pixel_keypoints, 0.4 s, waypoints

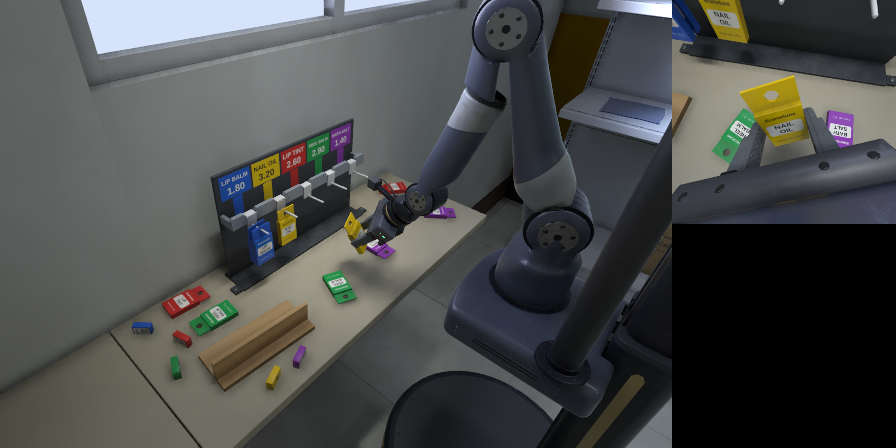R 60 25 1004, -56 37 74, 34 -71 62, 49. Base. Camera 737, 2 -80 -59

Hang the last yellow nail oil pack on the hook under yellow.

R522513457477529463493509459
